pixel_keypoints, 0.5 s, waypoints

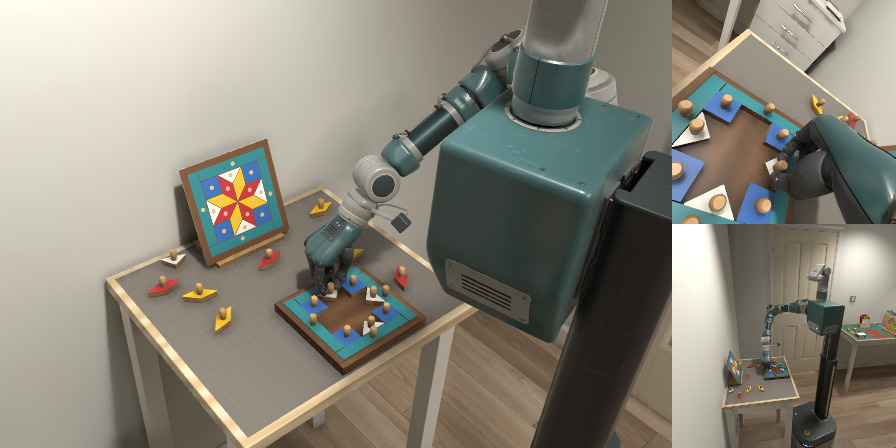R -10 116 1311, -1 79 61, -83 33 -45, 4, tips 15 33 125, 16 61 126, 7 44 65, -10 42 57, -22 41 52. Camera 923, 3 -80 -61

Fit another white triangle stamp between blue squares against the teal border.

R494502489502574491485584487t500491499i499509500m500498507r500499504l500499503
